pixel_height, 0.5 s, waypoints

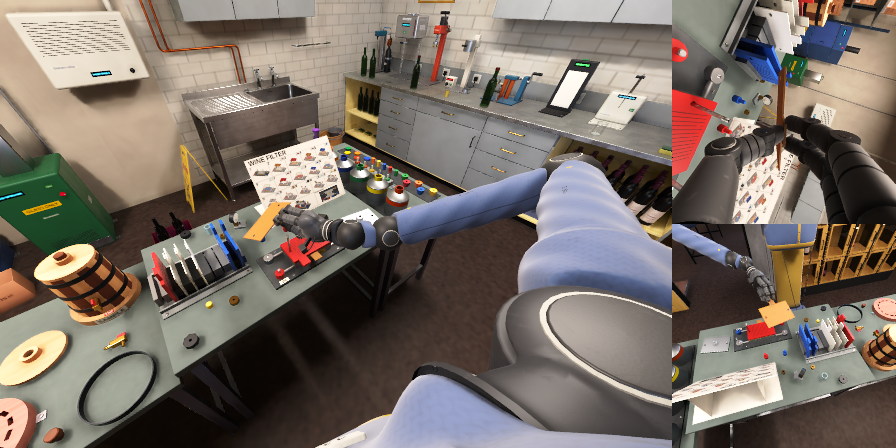R -171 528 593, -80 30 53, -38 -92 -5, 0, tips 0 -10 175, 15 9 178, -15 9 178. Base. Camera 778, 0 67 74, 100 0 0

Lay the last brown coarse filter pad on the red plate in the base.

R313227211506534547501t500528483i500478489m500478489 B500500500
